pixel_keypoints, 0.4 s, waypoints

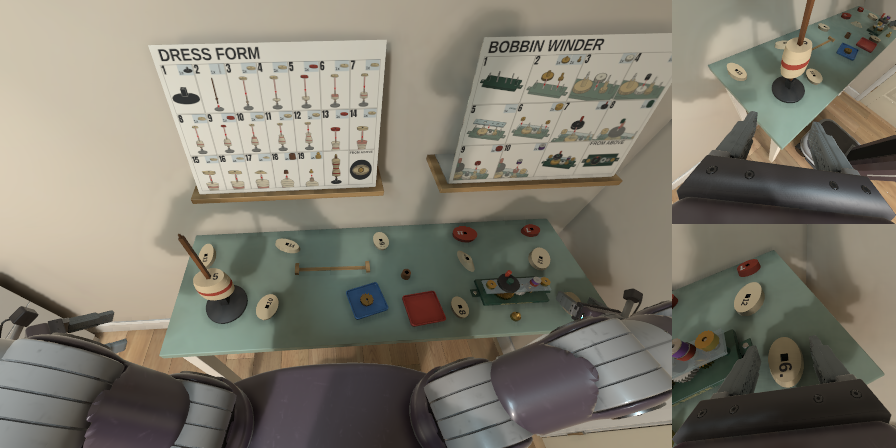R 675 215 807, 18 -22 96, 97 19 -14, 69. L -476 229 613, 57 -4 82, 68 58 -45, 72. Base. Camera 787, 0 -63 -77

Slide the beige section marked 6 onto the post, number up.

R767647506722607505752617506 L197692500 B500500500
